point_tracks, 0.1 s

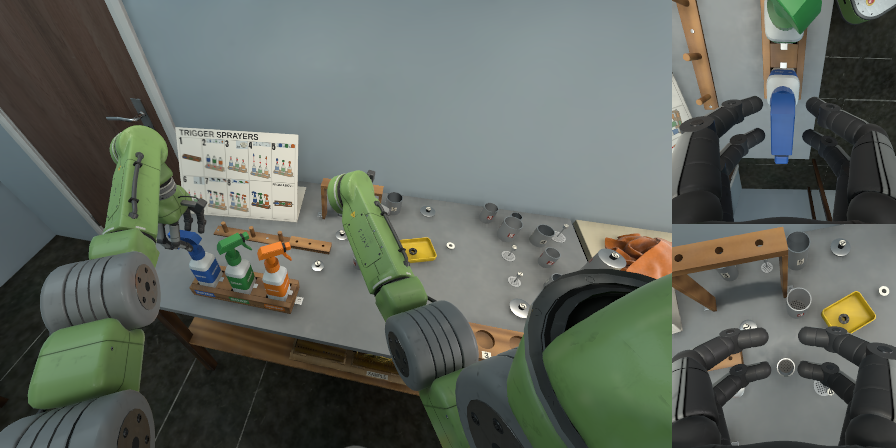R 84 -23 848, 21 15 97, 93 28 -25, 25, tips 18 -21 131, 18 20 131, -18 21 131, -18 -21 131. L -367 31 760, 0 67 74, -20 73 -66, 41, tips 19 28 147, 18 -28 146, -18 -28 146, -18 28 146. Base. Head -22 48. Camera 815, 0 -67 -74
0: (359.3, 205.8, 0.733)
1: (357.6, 212.6, 0.854)
2: (373.0, 216.9, 0.843)
3: (0.018, -0.021, 0.131)
4: (0.018, 0.020, 0.131)
5: (-0.018, 0.021, 0.131)
6: (-0.018, -0.021, 0.131)
10: (167.1, 200.4, 0.671)
11: (180.3, 245.1, 0.740)
12: (193.1, 226.6, 0.780)
13: (0.019, 0.028, 0.147)
14: (0.018, -0.028, 0.146)
15: (-0.018, -0.028, 0.146)
16: (-0.018, 0.028, 0.146)
base: (0.000, 0.000, 0.000)
head: (-0.382, 0.835)

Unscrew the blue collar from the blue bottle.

0: (359.3, 205.6, 0.733)
1: (357.5, 212.4, 0.854)
2: (373.0, 216.8, 0.843)
4: (0.018, 0.020, 0.130)
6: (-0.018, -0.020, 0.131)
10: (174.2, 212.6, 0.701)
11: (186.3, 254.4, 0.771)
12: (198.3, 236.0, 0.810)
